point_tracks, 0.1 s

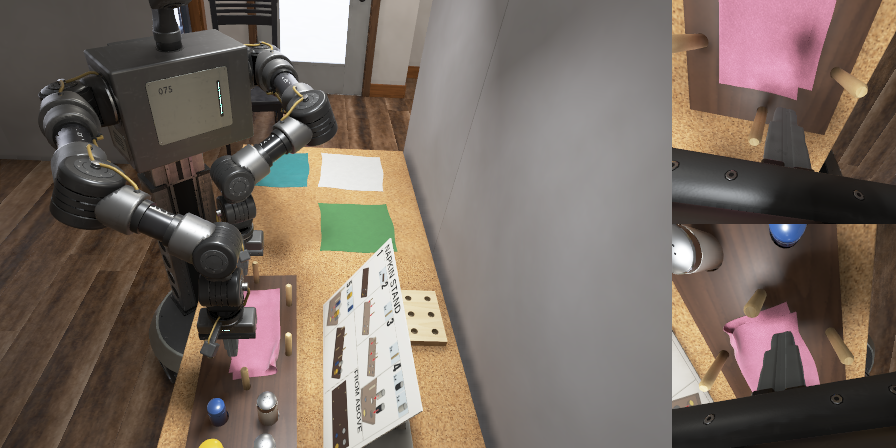R -224 272 903, -7 75 65, -100 0 -10, 0. L -241 119 1088, -6 76 65, -100 0 -9, 0. Base. Camera 934, 6 -76 -65
0: (225.8, 314.9, 0.825)
1: (236.4, 348.6, 0.904)
2: (226.9, 348.9, 0.902)
10: (238.7, 234.9, 1.010)
11: (238.7, 268.8, 1.087)
12: (246.5, 268.8, 1.089)
base: (0.000, 0.000, 0.000)

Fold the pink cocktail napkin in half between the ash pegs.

0: (225.5, 325.8, 0.833)
1: (236.0, 358.4, 0.912)
2: (226.6, 358.6, 0.910)
10: (236.2, 239.0, 1.029)
11: (236.4, 272.1, 1.106)
12: (244.0, 272.1, 1.108)
